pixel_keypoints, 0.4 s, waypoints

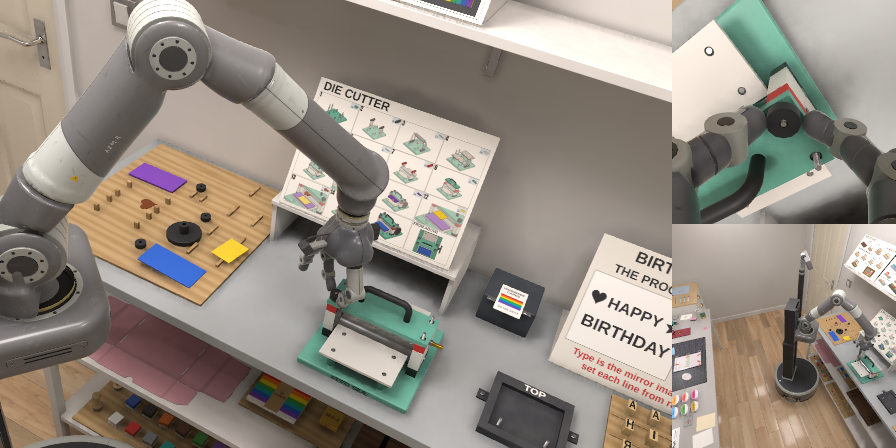R 3 131 1269, -15 78 60, -45 -60 67, 26, tips 0 -25 175, 30 94 176, 0 24 178, -30 95 176. Camera 1011, 15 -78 -60

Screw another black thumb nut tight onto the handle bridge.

R509517494506600492494575496t500495500i500507497m500503500r500507496
